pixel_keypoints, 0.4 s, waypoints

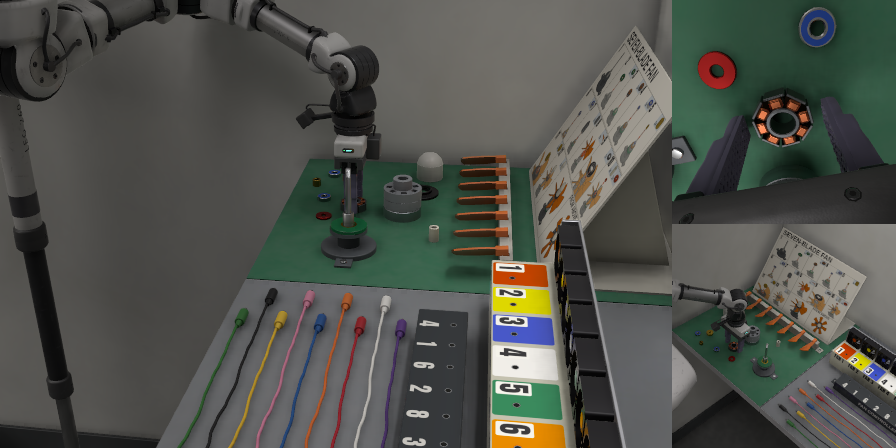R 30 -43 1516, 1 91 43, 16 -42 89, 57. Base. Camera 1437, -1 -91 -42

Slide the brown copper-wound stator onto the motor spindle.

R516360500515467512519454488 B500500500
